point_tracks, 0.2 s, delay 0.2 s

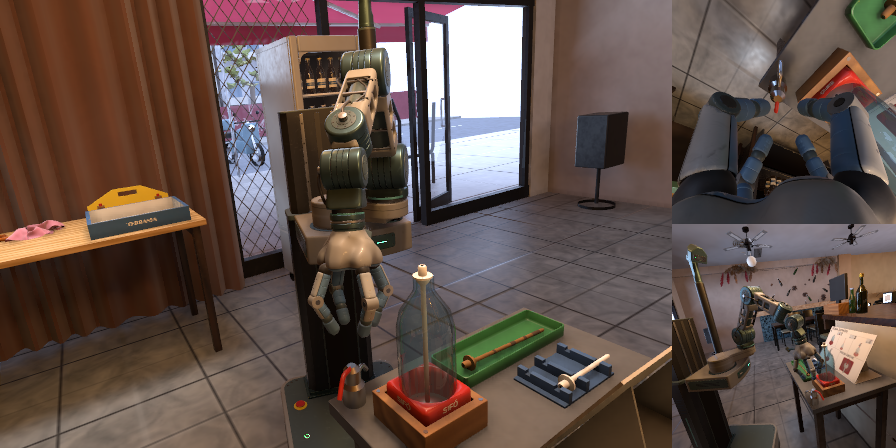R 30 167 742, 6 100 7, 40 4 -92, 55, tips 0 -37 157, 37 0 157, 0 37 157, -36 0 157. Camera 523, -9 -96 -27
0: (348.3, 251.0, 0.733)
1: (343.2, 314.6, 0.776)
2: (362.3, 325.5, 0.708)
3: (0.000, -0.037, 0.157)
4: (0.037, 0.000, 0.157)
5: (0.000, 0.037, 0.157)
6: (-0.036, 0.000, 0.157)

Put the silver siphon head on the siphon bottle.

0: (343.4, 274.8, 0.716)
1: (343.4, 329.2, 0.782)
2: (355.3, 350.0, 0.711)
4: (0.037, 0.000, 0.158)
6: (-0.037, 0.000, 0.157)
